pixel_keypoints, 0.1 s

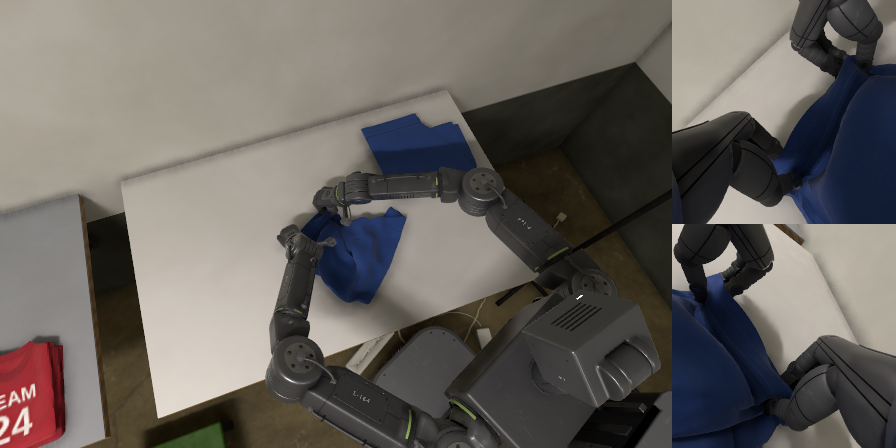R -31 -33 1176, 4 42 91, -94 -30 18, 1, tips 13 24 103, 18 38 104, 3 38 105, -11 39 102, -23 70 92. L -111 57 1136, 1 41 91, 50 79 -36, 0, tips 13 -25 103, 17 -37 104, 4 -37 105, -11 -38 102, -24 -73 93. Base. Camera 1080, 1 -40 -92

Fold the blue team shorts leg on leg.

R486453502490482502486481501t506541476i496477486m502487492r500500500l500500500 L456503501462532501458524501t505460477i497522486m501511493r500499500l500500500
